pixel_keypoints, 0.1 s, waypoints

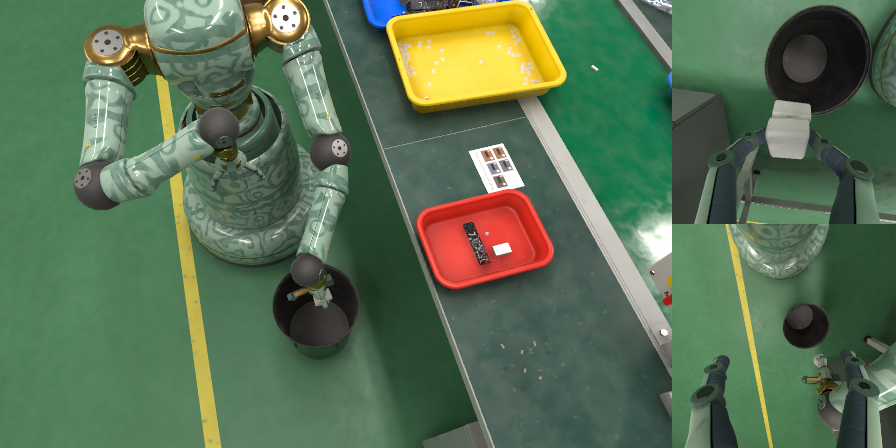R -194 -83 977, 1 45 89, 97 -23 11, 83, tips 0 -50 96, 0 49 97. L -29 170 1137, 16 45 88, -32 -82 48, 25, tips 0 21 96, 0 -14 96. Camera 1577, -1 -45 -89

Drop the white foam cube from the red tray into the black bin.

R390383500 L473578549480595542484612549t500494499i500508498
